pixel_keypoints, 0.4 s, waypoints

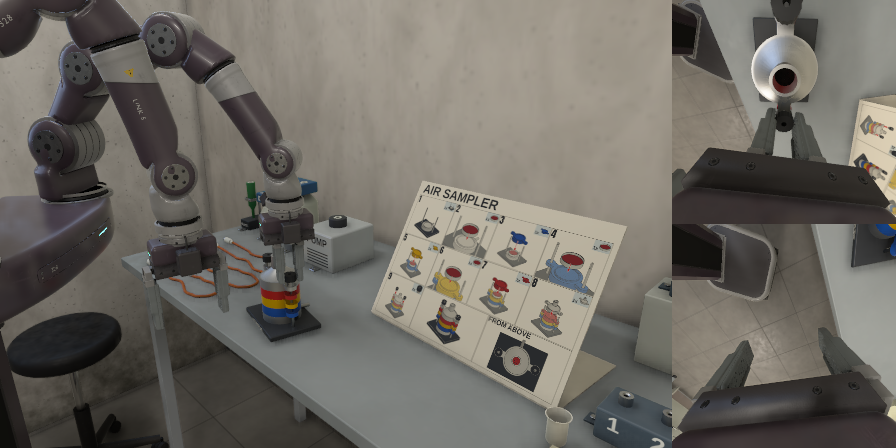R -229 137 805, 4 95 32, 88 -18 44, 92. L -89 97 977, 3 95 31, 95 -13 29, 25. Base. Camera 523, -3 -95 -31

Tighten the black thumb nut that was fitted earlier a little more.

R346522500319641500390614500 L449481498469566501437574495
